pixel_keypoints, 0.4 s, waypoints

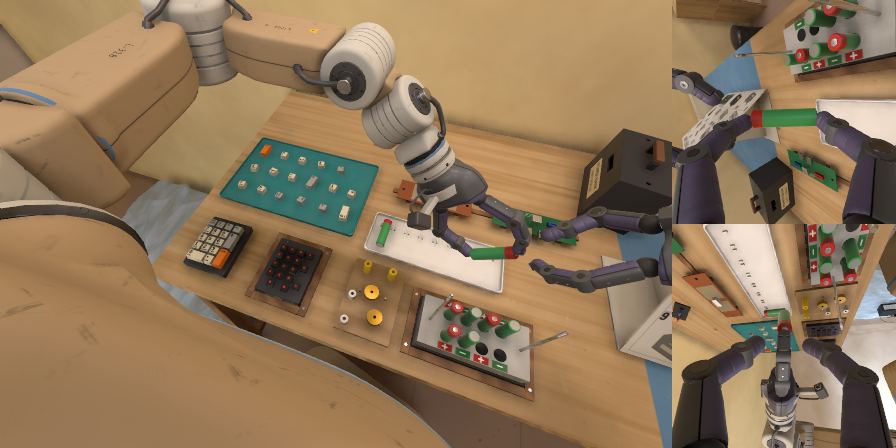R 269 33 362, -53 13 84, -57 68 -46, 36, tips 0 -26 146, 0 26 147. L 224 35 420, 63 72 28, -52 13 84, 59, tips 0 38 146, 0 -38 146. Base. Head 35 56. Camera 523, 0 -56 -83

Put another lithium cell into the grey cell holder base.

R806532608685525568677557590t500508500i500493500 L608441500631535486673531516t500482496i500527494 B500500500
